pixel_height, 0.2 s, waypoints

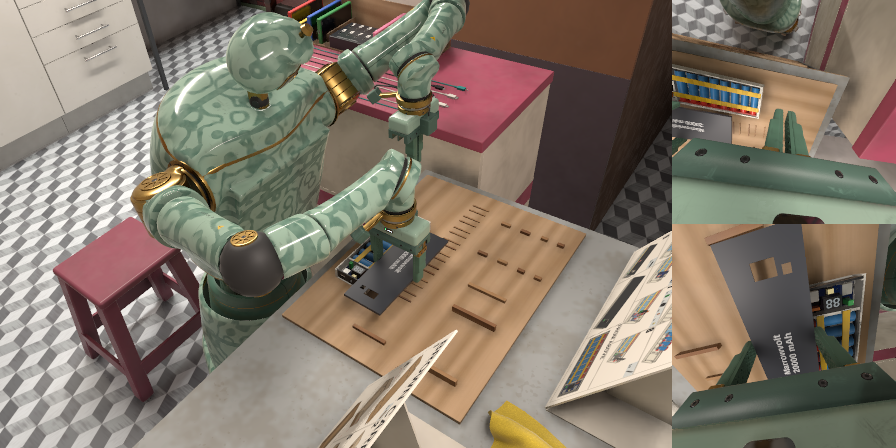R 53 790 767, 1 100 0, -77 1 64, 80. L 106 712 998, 1 100 0, 64 -1 76, 5. Base. Camera 851, -5 66 75, 100 8 0

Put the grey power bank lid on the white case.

R391260054501501500490 L413157140500500500502 B500500500
